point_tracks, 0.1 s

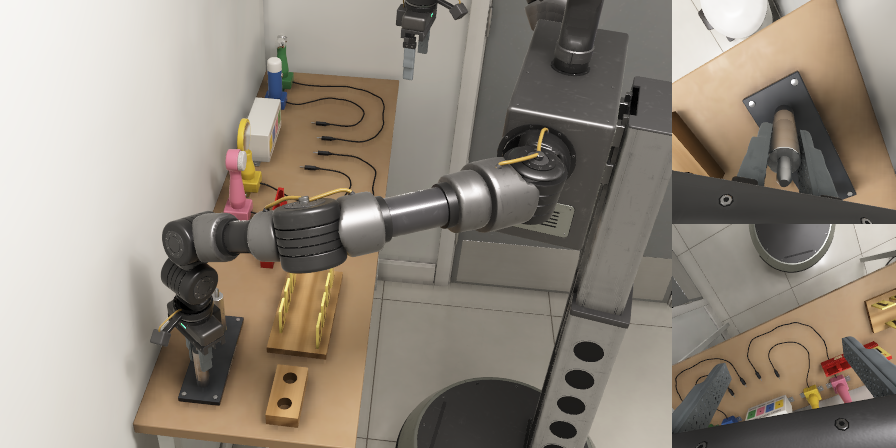R 167 -343 1696, -2 77 64, -33 60 -73, 110. L -250 249 1497, -2 77 64, -68 -48 56, 24. Base. Camera 1239, 2 -77 -64
0: (419.6, 5.5, 1.619)
1: (422.4, 45.6, 1.743)
2: (406.6, 73.8, 1.649)
10: (193.4, 312.6, 1.420)
11: (192.6, 351.0, 1.509)
12: (206.5, 364.7, 1.484)
base: (0.000, 0.000, 0.000)

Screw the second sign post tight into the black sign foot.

0: (419.3, 5.5, 1.619)
1: (422.2, 45.6, 1.743)
2: (406.4, 73.9, 1.649)
10: (192.7, 312.4, 1.419)
11: (198.4, 353.5, 1.503)
12: (199.3, 361.8, 1.488)
